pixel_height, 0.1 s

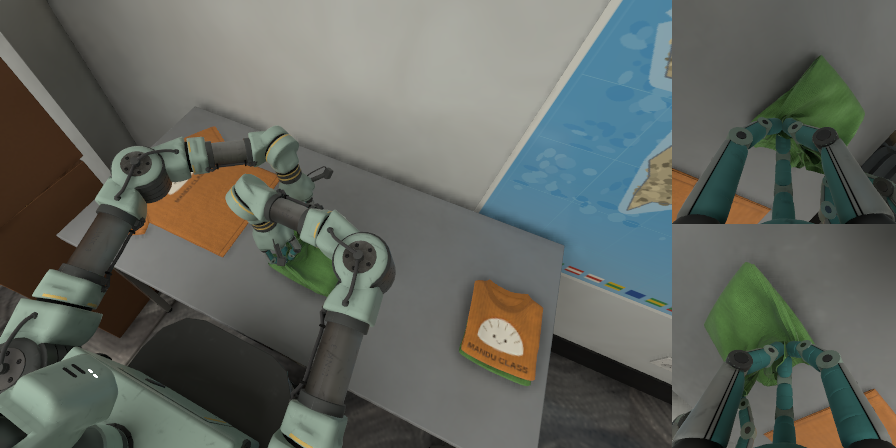R -102 791 403, 23 97 -5, -96 23 14, 2, tips 0 -7 147, 8 6 148, -8 6 144. L -50 792 518, 27 94 -18, 73 -33 -60, 2, tips 0 6 148, 7 -6 148, -10 -7 145. Base. Camera 888, 2 85 53, 100 -3 0

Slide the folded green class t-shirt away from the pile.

R281254081495500489522t500525483i469481474m523486482 L303218080492500484526t500474482i470520474m526516479 B500500500
